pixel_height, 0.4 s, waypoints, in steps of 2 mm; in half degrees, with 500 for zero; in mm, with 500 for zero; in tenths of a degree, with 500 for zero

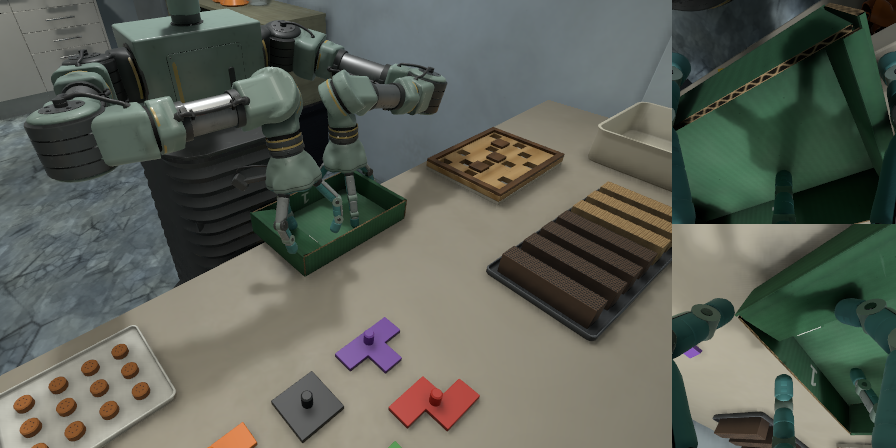R -57 475 591, 17 97 -19, 41 10 90, 86, tips 0 -51 147, 44 26 146, -44 25 147. L 20 534 771, 5 100 -4, 76 -1 65, 142, tips 0 82 147, 71 -41 146, -71 -41 147. Base. Camera 1364, 0 61 79, 100 1 0

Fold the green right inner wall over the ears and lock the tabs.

R293231438517537507471t500513500i484491501m515491500 L345204408504500505491t500480505i500501500m525518507 B500500500
